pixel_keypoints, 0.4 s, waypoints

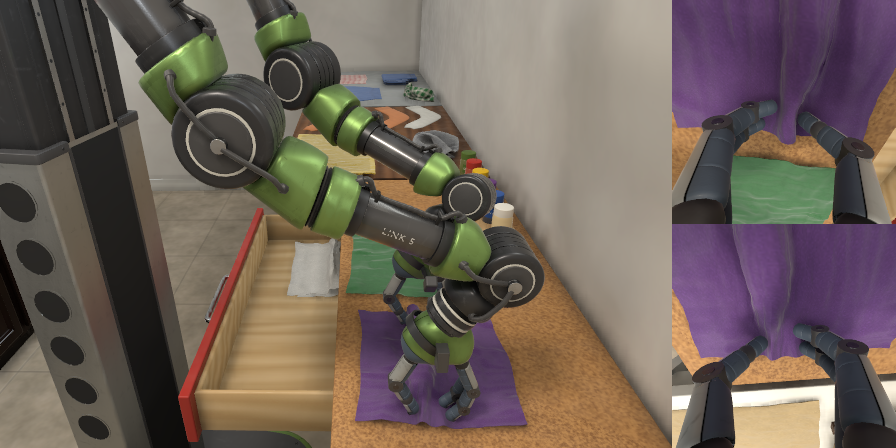R 133 249 680, 3 89 45, 100 -1 -5, 31, tips 0 -27 146, 12 18 147, -12 24 147. L 143 160 857, 4 89 44, -100 2 5, 29, tips 0 24 145, 12 -16 146, -12 -28 147. Base. Camera 1369, -2 -89 -45

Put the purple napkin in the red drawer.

R599667502579768501608768502t500502500i500492500m500491499 L583548501568636501591636502t500493500i500506500m500501499 B500500500
